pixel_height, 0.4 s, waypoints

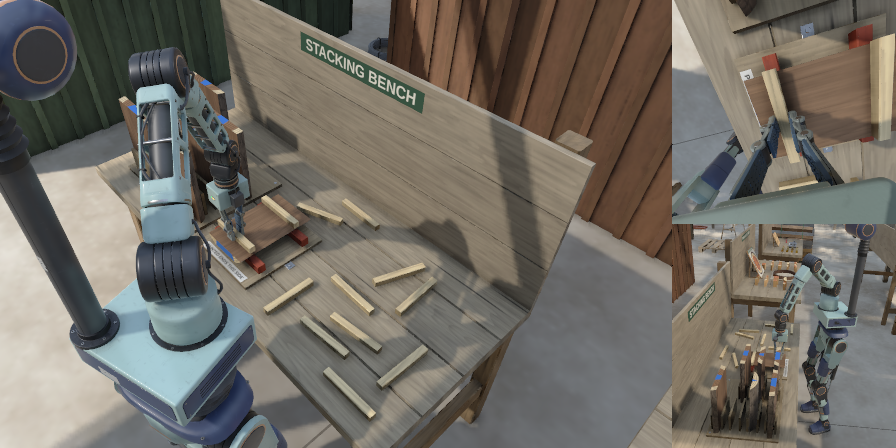R -279 1059 1079, 0 100 0, 74 0 68, 19. Base. Camera 1144, 1 69 72, 100 -1 0

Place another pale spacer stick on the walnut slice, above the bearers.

R235232075500500500482 B500500500
